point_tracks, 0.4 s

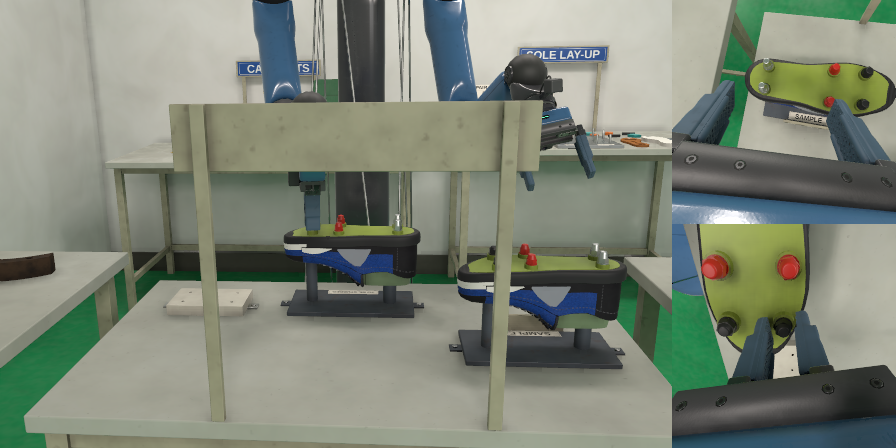R -48 -4 1314, 1 97 26, 10 26 -96, 25. L 394 -85 1142, 15 90 -41, -97 21 11, 94. Base. Camera 1304, -2 -97 -26
0: (309.9, 162.5, 1.283)
1: (310.6, 218.4, 1.336)
2: (312.1, 224.0, 1.292)
10: (539.7, 118.0, 1.191)
11: (526.1, 181.7, 1.148)
12: (591.4, 167.7, 1.136)
base: (0.000, 0.000, 0.000)

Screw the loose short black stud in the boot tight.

0: (310.0, 162.2, 1.283)
1: (302.5, 219.4, 1.327)
2: (320.5, 222.3, 1.302)
10: (539.6, 117.9, 1.192)
11: (526.1, 181.6, 1.148)
12: (591.3, 167.6, 1.136)
